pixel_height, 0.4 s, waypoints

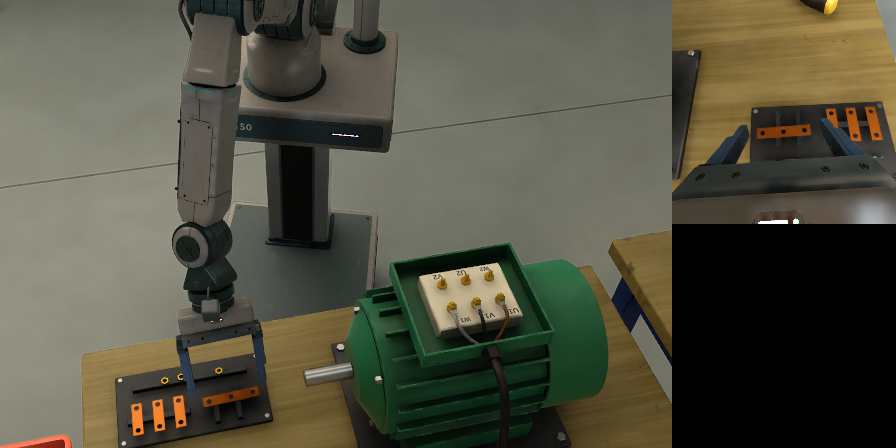R -142 1067 643, 15 82 -56, -96 0 -26, 98. Camera 1128, 2 74 67, 100 -3 0

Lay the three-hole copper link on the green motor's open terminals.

R230392028500501500500
